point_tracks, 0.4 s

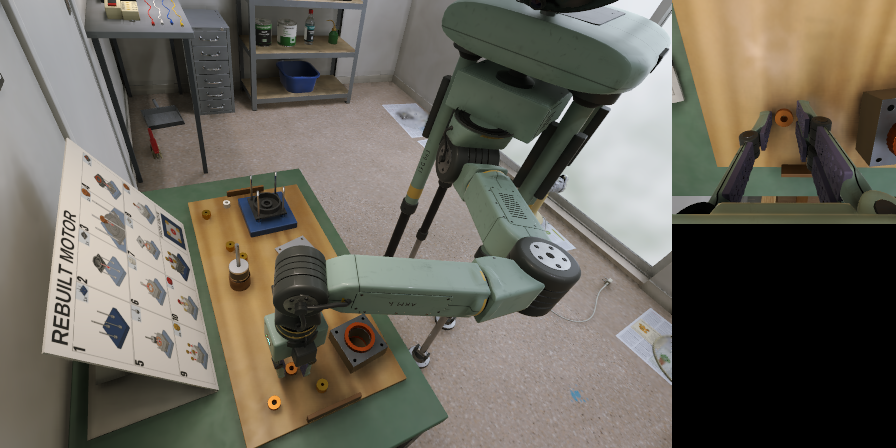R -77 247 609, -13 71 69, 90 -21 39, 28. Base. Camera 646, 14 -71 -69
0: (294.6, 329.5, 0.527)
1: (277.7, 368.5, 0.600)
2: (303.8, 358.5, 0.619)
base: (0.000, 0.000, 0.000)

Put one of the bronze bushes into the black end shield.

0: (295.4, 330.5, 0.527)
1: (282.4, 367.3, 0.604)
2: (299.8, 360.7, 0.617)
